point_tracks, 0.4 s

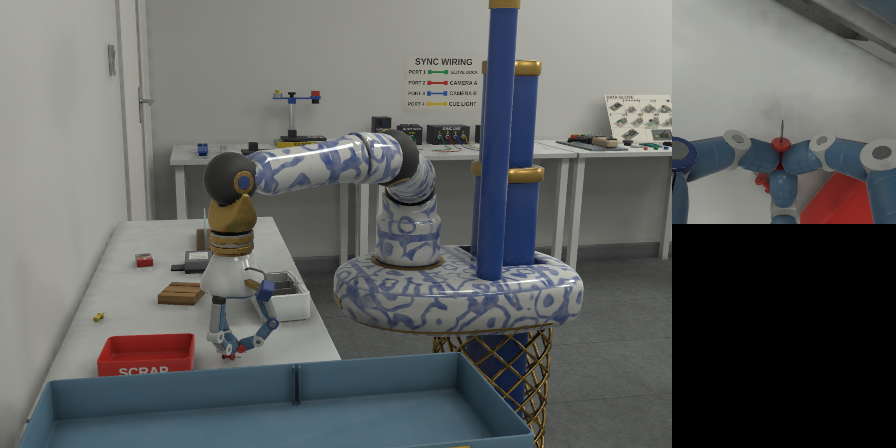R -146 183 1040, -1 97 23, -99 2 -11, 3, tips 0 -12 132, 7 3 132, -7 4 132. Base. Camera 451, 1 -97 -22
0: (232.1, 270.0, 1.013)
1: (242.0, 349.2, 1.041)
2: (226.2, 349.7, 1.039)
3: (0.000, -0.012, 0.132)
4: (0.007, 0.003, 0.132)
5: (-0.007, 0.004, 0.132)
base: (0.000, 0.000, 0.000)

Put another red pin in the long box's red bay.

0: (252.9, 239.0, 1.072)
1: (249.8, 319.0, 1.078)
2: (236.5, 317.8, 1.074)
3: (0.000, -0.008, 0.129)
4: (0.000, 0.000, 0.127)
5: (0.000, 0.000, 0.127)
